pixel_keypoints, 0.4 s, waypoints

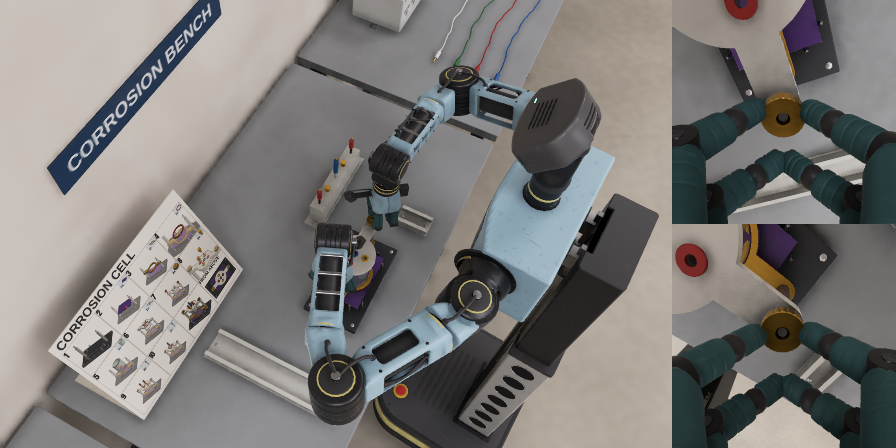R 106 -16 1529, -2 50 87, -18 -85 49, 19, tips 18 -18 130, 19 17 131, -19 4 126, -19 -5 126. L -10 141 1436, -2 50 87, 69 64 -35, 18, tips 18 17 130, 19 -18 131, -19 -5 126, -19 5 126. Base. Camera 2329, 3 -50 -87

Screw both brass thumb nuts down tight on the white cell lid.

R548448500544495502543483497t501533482i498454464m500469475r500532475 L494557499497599500490588497t500468482i501546464m500531475r500469475 B500500500
